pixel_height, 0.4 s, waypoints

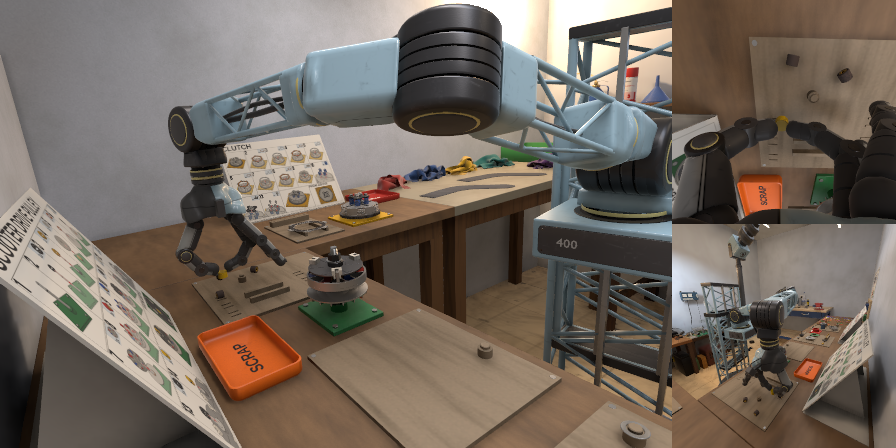R -250 275 746, 0 100 0, 86 0 51, 9, tips 0 -20 159, 30 113 166, 0 13 160, -30 111 168. Base. Camera 321, -2 26 97, 100 9 0

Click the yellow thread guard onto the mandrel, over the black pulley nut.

R252238118500500500491t500508496i500487508m500488494r500489506 B500500500
